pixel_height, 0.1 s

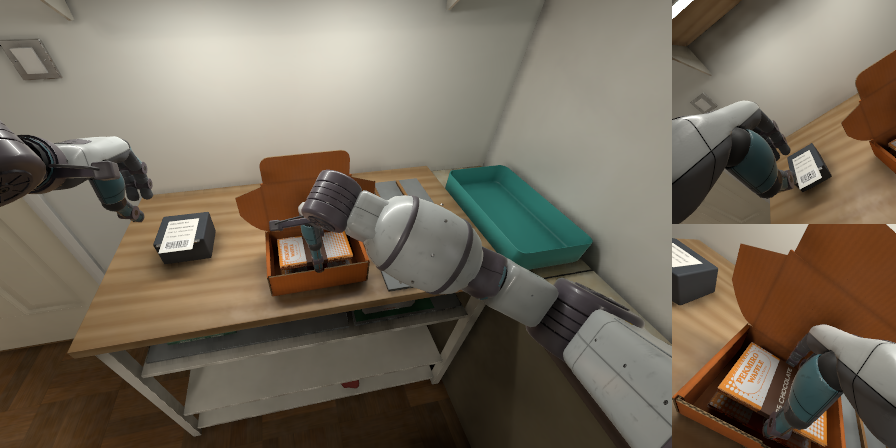R -54 527 505, -1 100 0, -21 0 98, 61, tips 21 1 155, 22 109 156, 9 56 78. L -347 318 411, -4 97 25, 18 25 -95, 28, tips 21 -34 153, 30 -82 155, 6 -82 155. Base. Head -11 42. Camera 597, 0 67 74, 100 0 0

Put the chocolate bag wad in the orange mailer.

R313249055500500500499t500499500i500501500m500500500 L136201279500500500501t500500500i500500500m500500500 B500500500 E499500
